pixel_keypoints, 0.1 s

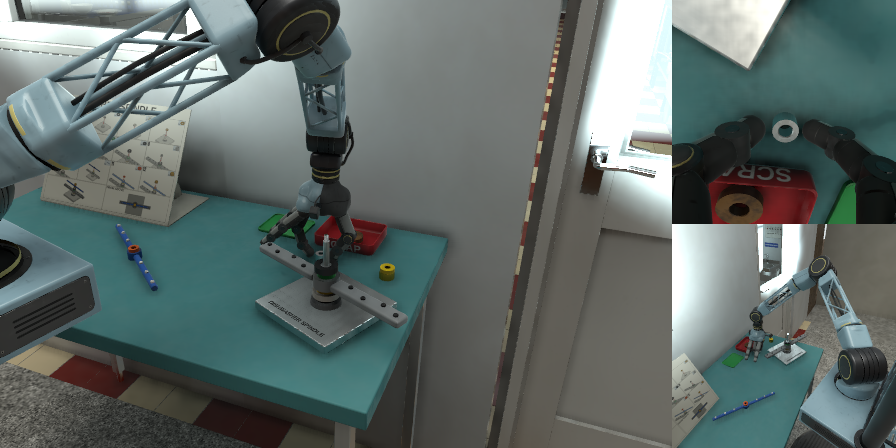R -33 59 1315, -6 89 46, -96 -17 21, 33, tips 0 -29 175, 30 125 157, 0 27 178, -30 125 157. Camera 669, 1 -89 -45

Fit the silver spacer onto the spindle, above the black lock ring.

R487466500494541500475535499t500504501i500500500m500495500r500501500
